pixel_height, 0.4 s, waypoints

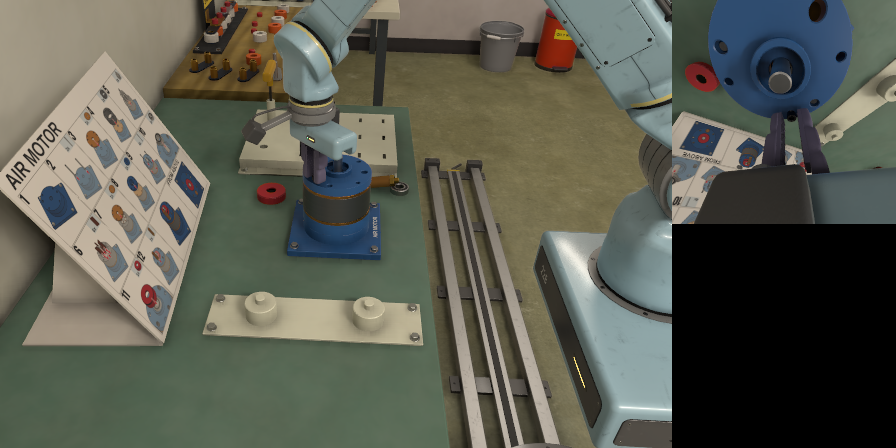R -29 461 790, 0 100 0, 67 0 -74, 14. Base. Camera 574, 1 58 81, 100 -2 0

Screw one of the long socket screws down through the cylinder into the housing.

R309171113500393500500 B500500500
